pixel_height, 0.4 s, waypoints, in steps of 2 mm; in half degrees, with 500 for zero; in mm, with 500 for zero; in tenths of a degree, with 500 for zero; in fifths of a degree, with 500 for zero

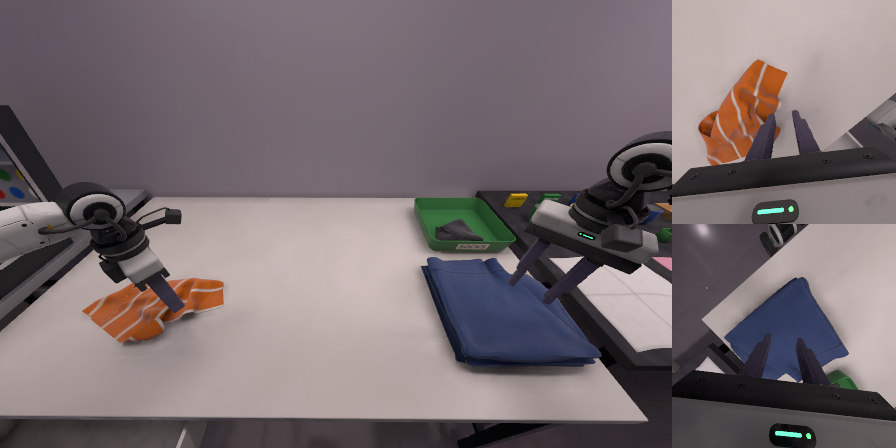R 382 375 256, 0 100 0, -71 0 71, 46. L -368 456 276, 0 100 -1, 78 -1 -62, 31. Base. Head 0 40. Camera 1376, 0 64 77, 100 0 0

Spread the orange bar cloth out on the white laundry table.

R531286501500500500500 L198292450501480500500 B500500500
